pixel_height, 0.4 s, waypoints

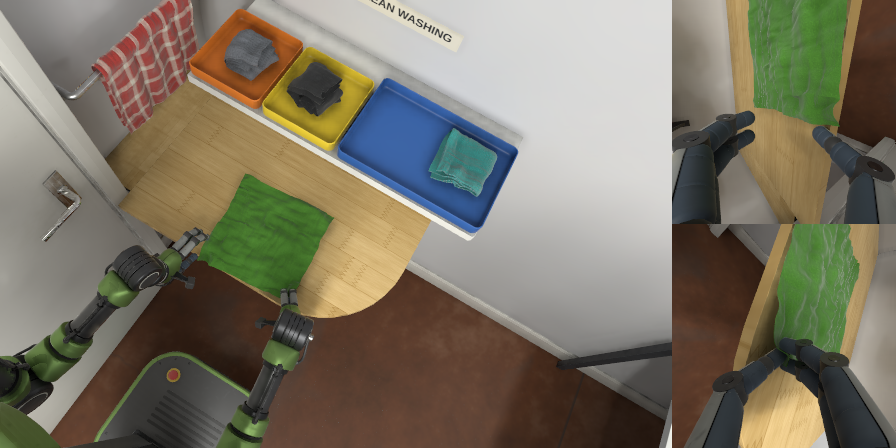R 14 1256 277, -7 67 74, -6 -74 67, 0, tips 0 -6 145, 12 4 147, -12 1 146. L -225 1195 387, 47 59 66, -34 81 -48, 63, tips 0 41 146, 12 -40 147, -12 -40 147. Base. Camera 1284, 11 93 36, 99 -11 0

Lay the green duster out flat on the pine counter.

R287299024506500500500t500517491i500485492m500489495 L196246088500500500501t500500500i500500500m500500500 B500500500
